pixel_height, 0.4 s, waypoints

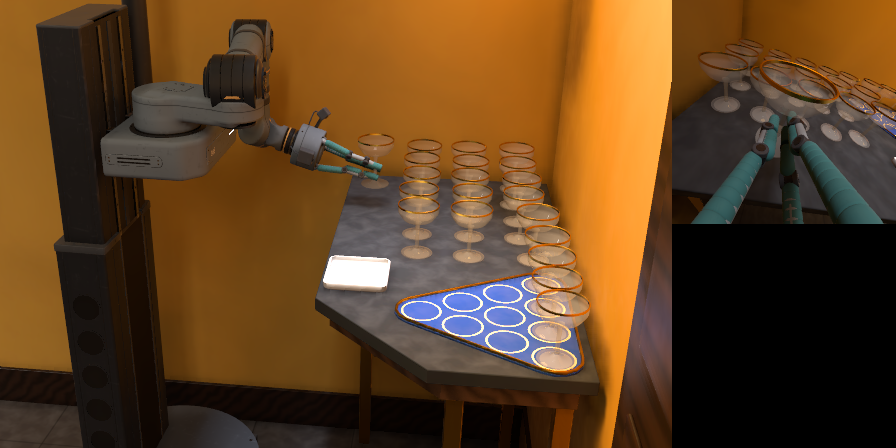R 97 715 1932, 95 28 -16, 16 -83 -53, 15. Base. Camera 801, 0 40 91, 100 -1 0

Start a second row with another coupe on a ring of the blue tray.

R369191091500542499496 B500500500
